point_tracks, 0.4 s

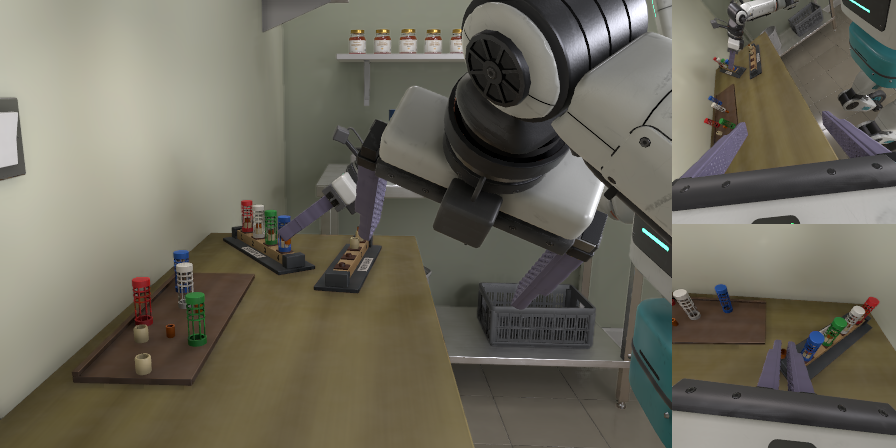R -90 14 1123, -78 56 29, 20 -22 95, 11. L 92 27 499, -1 43 90, 90 41 -18, 128. Base. Camera 1196, 0 -98 -22
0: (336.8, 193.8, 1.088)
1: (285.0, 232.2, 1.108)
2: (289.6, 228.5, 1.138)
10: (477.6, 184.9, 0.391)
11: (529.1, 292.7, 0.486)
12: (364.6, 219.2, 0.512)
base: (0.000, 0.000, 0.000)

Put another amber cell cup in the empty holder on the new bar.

0: (379.1, 182.0, 1.120)
1: (329.6, 218.6, 1.154)
2: (334.0, 215.9, 1.178)
10: (477.8, 184.8, 0.391)
11: (529.2, 292.7, 0.486)
12: (364.7, 219.2, 0.512)
